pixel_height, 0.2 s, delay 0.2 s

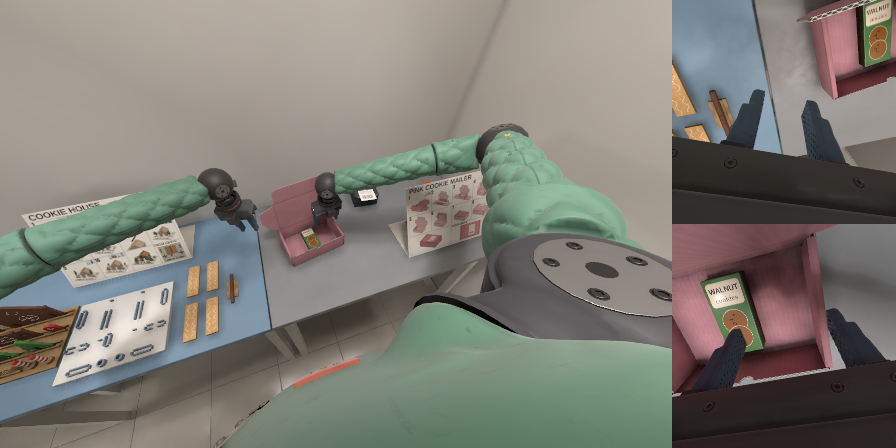R -40 713 608, -6 99 11, 88 0 47, 80. L -301 612 487, 12 99 7, 99 -12 -4, 38. Base. Head -29 50. Camera 828, 0 77 63, 100 0 0

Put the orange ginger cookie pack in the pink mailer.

R347210114490503494504 L248226216 B500500500
